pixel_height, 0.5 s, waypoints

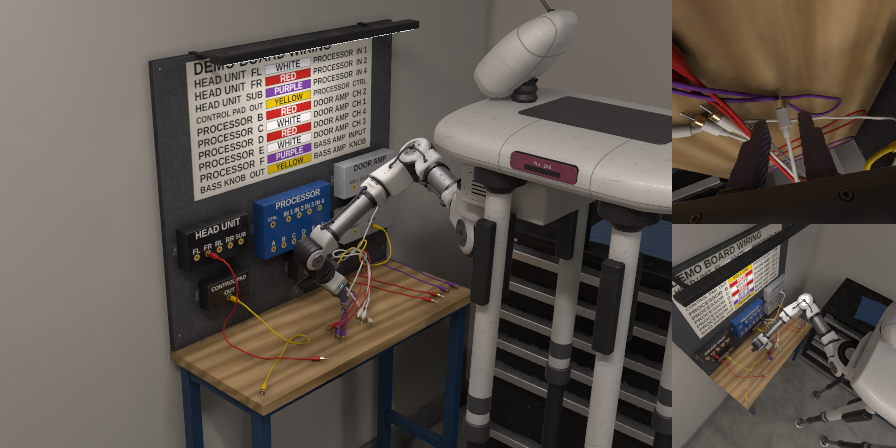R 12 1061 2118, 34 77 54, -70 -18 69, 26. Camera 1117, 0 38 93, 100 0 0

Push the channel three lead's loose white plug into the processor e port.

R343297037494499505500
